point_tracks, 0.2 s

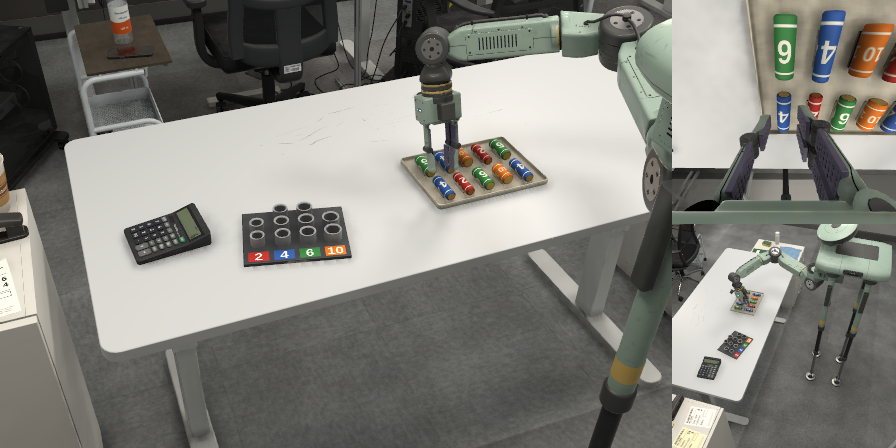R 225 -134 1634, 11 92 38, 93 -23 28, 33. Base. Camera 956, -1 -80 -61
0: (436.9, 105.7, 1.589)
1: (429.2, 163.1, 1.627)
2: (451.5, 157.9, 1.642)
base: (0.000, 0.000, 0.000)

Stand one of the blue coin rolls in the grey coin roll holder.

0: (436.9, 107.2, 1.592)
1: (429.1, 164.6, 1.629)
2: (451.3, 159.4, 1.644)
